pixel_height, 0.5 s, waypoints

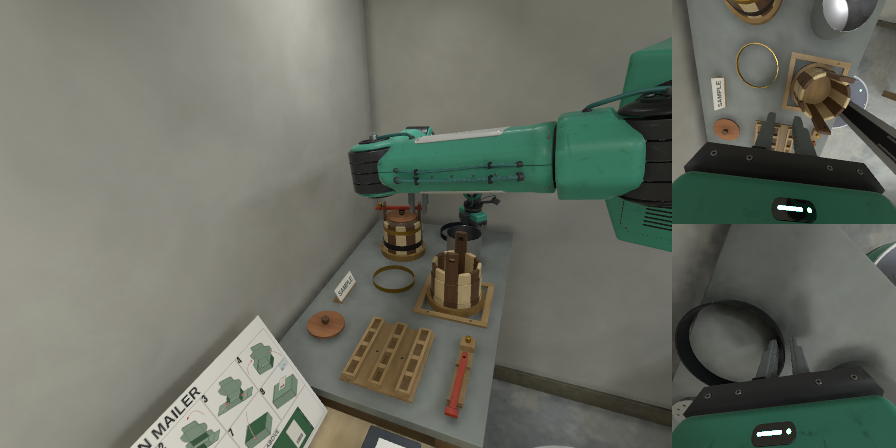R 459 746 1280, 1 100 0, 32 0 -95, 18. L 195 465 995, 0 100 0, 89 0 -45, 25. Base. Camera 770, -5 44 90, 99 11 0

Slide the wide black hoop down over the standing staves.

R471232045500500500482 L417208305 B500500500
